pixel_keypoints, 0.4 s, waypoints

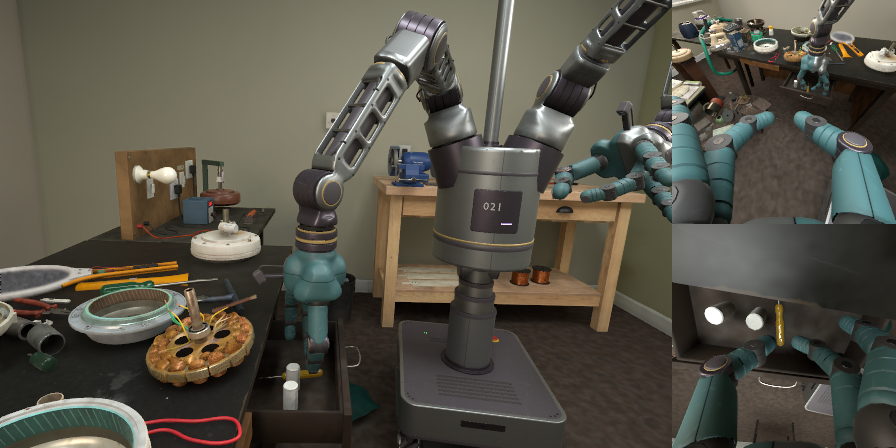R -52 274 834, -5 98 21, -19 -22 96, 26, tips 0 -29 232, 37 103 234, 0 26 234, -37 104 234. L 500 -66 812, -84 47 -28, -40 -18 90, 34, tips 0 32 232, 37 -160 210, 0 -29 234, -37 -164 207. Camera 496, 4 -98 -21

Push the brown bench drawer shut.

R483558481481648481478633482t500500500i500500500m500500500r500500500 L776414500726449503753453496t500500500i500495495m500500500r500500500
